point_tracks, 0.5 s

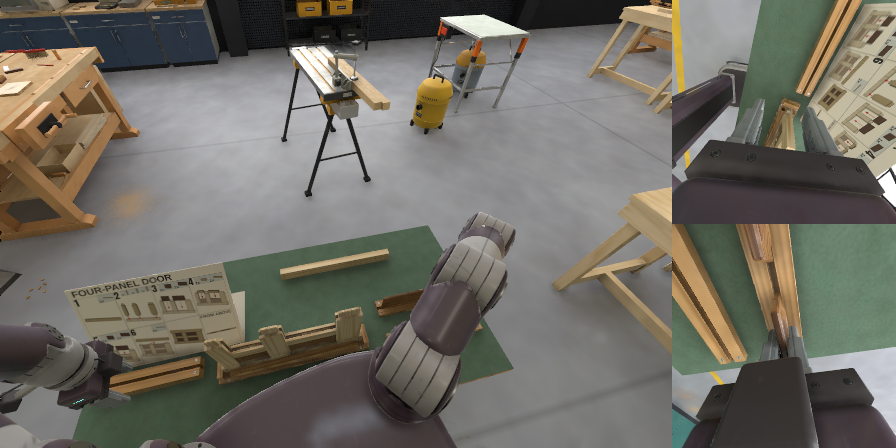R 406 230 970, -1 67 74, -22 -73 65, 15. L -446 332 555, 1 66 75, -40 -69 61, 54. Base. Camera 1703, 0 -66 -75
0: (458.7, 268.6, 0.881)
1: (449.4, 290.8, 0.959)
2: (444.7, 282.4, 0.981)
10: (77.8, 368.7, 0.465)
11: (121.6, 365.2, 0.578)
12: (118.3, 402.9, 0.533)
base: (0.000, 0.000, 0.000)

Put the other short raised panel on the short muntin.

0: (460.7, 265.1, 0.866)
1: (450.0, 286.1, 0.949)
2: (447.3, 281.2, 0.962)
10: (78.0, 368.5, 0.465)
11: (121.7, 365.1, 0.578)
12: (118.4, 402.7, 0.533)
